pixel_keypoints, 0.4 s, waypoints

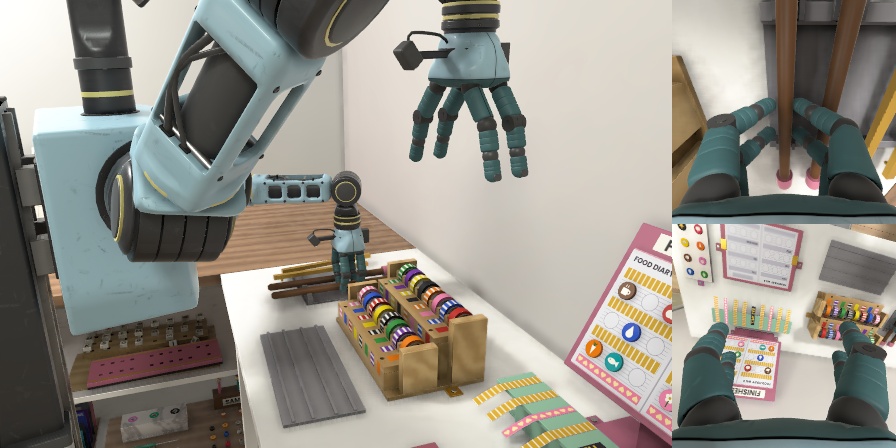R 145 -76 610, 3 95 30, -47 -26 85, 112, tips 19 -66 131, 19 66 131, -19 66 131, -19 -66 131. L 29 133 1232, 3 95 30, -28 -28 92, 16, tips 19 16 131, 19 -16 131, -19 -17 131, -19 17 131. Base. Camera 532, -3 -95 -30

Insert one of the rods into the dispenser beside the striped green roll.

R631233500668414500591387500 L510513501510584495513589507t500490497i500511497m500511497r500488497
